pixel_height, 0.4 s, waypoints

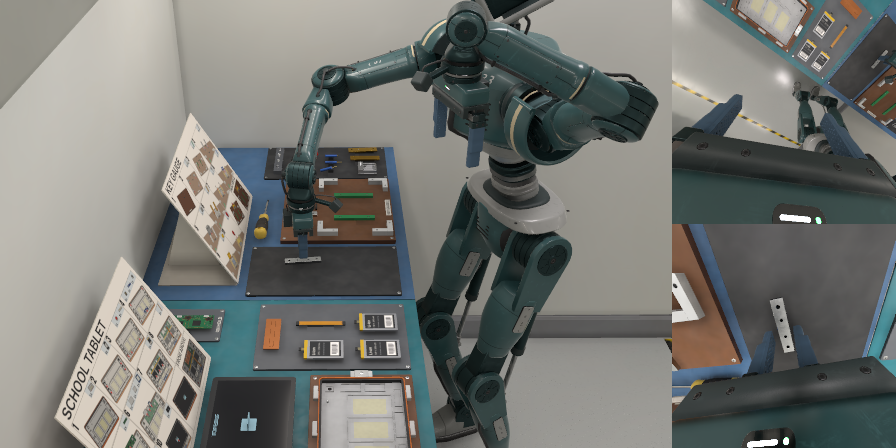R -86 1070 1591, 0 100 1, 11 1 -99, 27. L 202 588 1192, 0 100 0, -34 0 94, 110. Base. Camera 1109, 0 53 85, 100 0 0

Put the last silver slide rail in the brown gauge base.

R302257013499501500500 L455144521 B500500500
